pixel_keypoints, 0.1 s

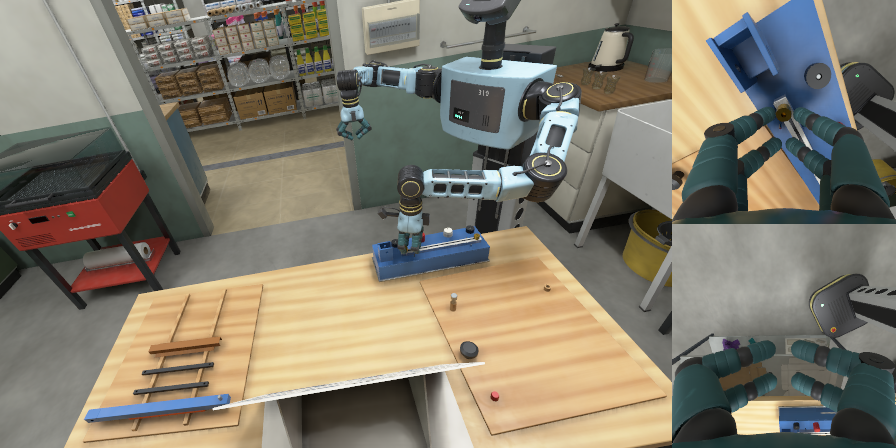R 74 -327 1316, 14 79 59, 99 -17 -1, 13, tips 19 -15 109, 19 14 109, -19 15 109, -19 -15 109. L 219 67 991, 14 79 60, 35 -60 71, 18, tips 18 17 131, 19 -17 131, -19 -10 128, -19 10 128. Base. Camera 770, -14 -79 -60

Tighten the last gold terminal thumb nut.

R514327500515374500521372500t500501500i500500500m500499500r500500500 L572480511569523515577536506t500501500i500499500m500497501r500504501 B500500500
